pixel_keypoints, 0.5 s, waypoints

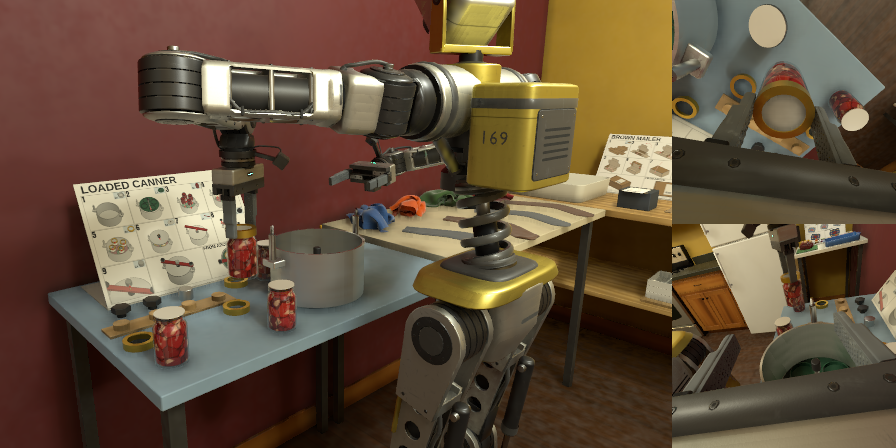R 38 -101 1255, -58 32 -75, -81 -15 57, 100. L -184 8 1000, 0 97 24, -37 22 -90, 59. Base. Camera 469, 0 -97 -24

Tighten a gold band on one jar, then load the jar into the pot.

R540420500 L429360537439453545423447527 B500500500
